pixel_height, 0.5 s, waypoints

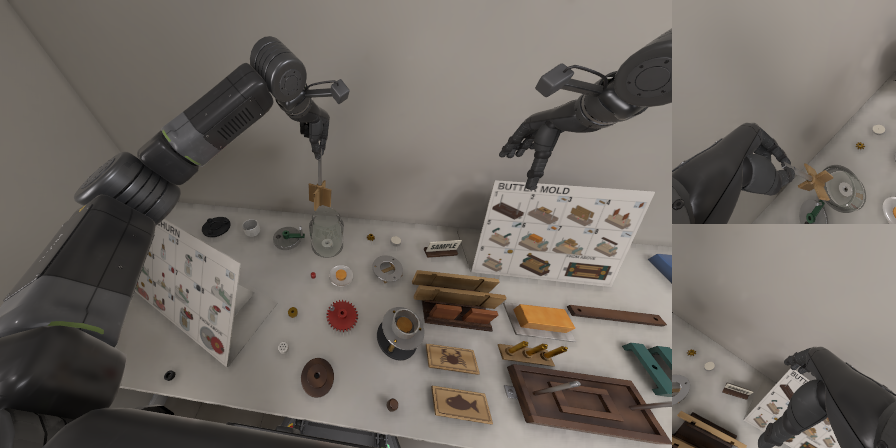R 371 247 401, 0 100 0, 13 0 99, 96, tips 15 -12 123, 21 106 124, 4 106 125, -13 107 122, -28 104 102. L -44 285 528, 0 100 0, -35 0 -94, 0, tips 16 -39 124, 16 -56 125, 6 -45 63, -10 -43 56, -22 -42 51. Base. Head 7 46. Camera 650, 0 72 69, 100 0 0

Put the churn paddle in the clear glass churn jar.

R517165403500500500500t500500500i500500500r500500500 L323190254t501488496i502511495m500500500r500500501l501500500 B500500500 E500499
